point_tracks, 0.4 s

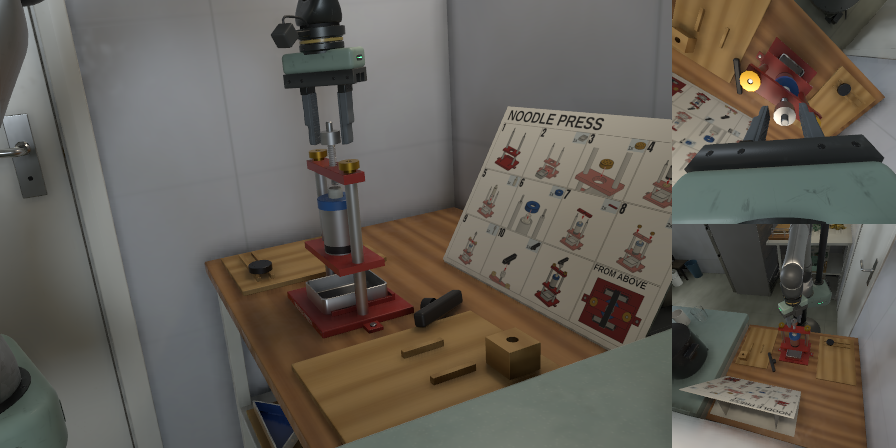R -8 -130 845, 10 95 29, -90 -4 44, 42. Base. Camera 395, -10 -95 -29
0: (321.2, 49.9, 0.810)
1: (348.9, 134.2, 0.831)
2: (311.4, 135.2, 0.859)
base: (0.000, 0.000, 0.000)

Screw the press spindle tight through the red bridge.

0: (321.2, 50.1, 0.810)
1: (348.9, 131.8, 0.856)
2: (310.2, 138.0, 0.834)
